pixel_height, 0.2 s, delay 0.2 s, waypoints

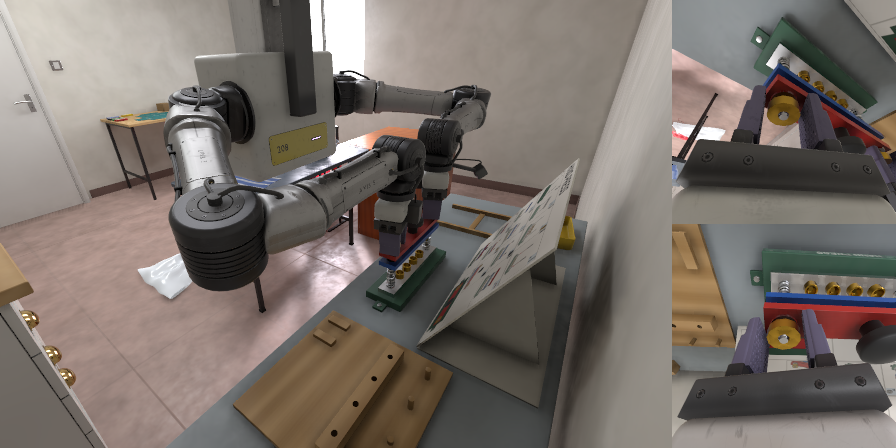R 101 335 548, 0 100 0, 41 0 91, 38. L 215 334 693, 0 100 0, -22 0 -98, 38. Base. Camera 472, -2 47 88, 100 4 0

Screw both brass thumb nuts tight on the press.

R392241139500396500500 L430209138501396500500 B500500500
